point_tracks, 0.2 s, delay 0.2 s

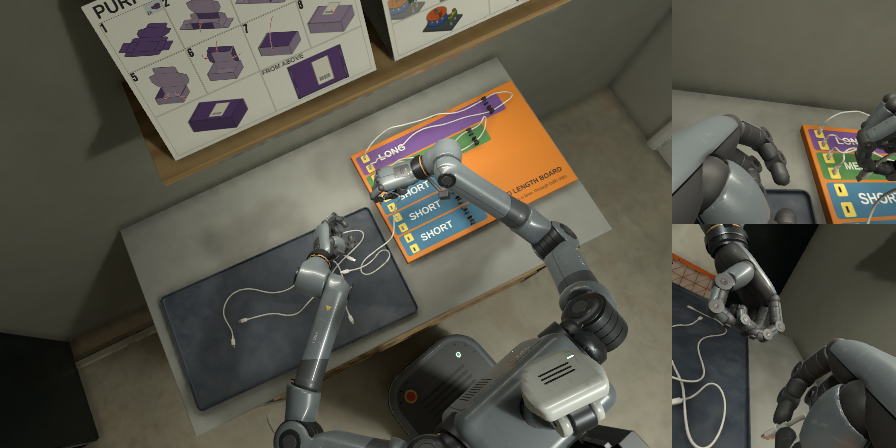R 120 -69 1442, -29 45 84, -95 -3 -32, 0, tips 16 34 108, 24 50 110, 6 45 62, -14 43 56. L 36 20 1406, 73 -12 68, 52 74 -43, 9, tips 17 -28 108, 26 -64 109, 6 -44 75, -13 -40 67. Base. Camera 1508, -5 -29 -96
0: (396.8, 174.4, 1.341)
1: (382.8, 197.8, 1.446)
2: (376.0, 197.5, 1.439)
3: (0.016, 0.034, 0.108)
4: (0.024, 0.050, 0.110)
5: (0.006, 0.045, 0.062)
6: (-0.014, 0.043, 0.056)
10: (314.3, 236.4, 1.324)
11: (351.5, 234.6, 1.399)
12: (345.6, 226.3, 1.412)
13: (0.017, -0.028, 0.108)
14: (0.026, -0.064, 0.109)
15: (0.006, -0.044, 0.075)
16: (-0.013, -0.040, 0.067)
base: (0.000, 0.000, 0.000)

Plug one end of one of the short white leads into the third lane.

0: (384.3, 170.3, 1.365)
1: (385.3, 187.4, 1.479)
2: (378.1, 188.2, 1.479)
3: (0.019, 0.047, 0.102)
4: (0.023, 0.038, 0.101)
5: (0.006, 0.045, 0.063)
6: (-0.013, 0.043, 0.056)
10: (294.1, 257.1, 1.350)
11: (332.9, 256.3, 1.420)
12: (327.9, 247.5, 1.434)
13: (0.017, -0.029, 0.108)
15: (0.006, -0.044, 0.074)
16: (-0.013, -0.040, 0.066)
base: (0.000, 0.000, 0.001)
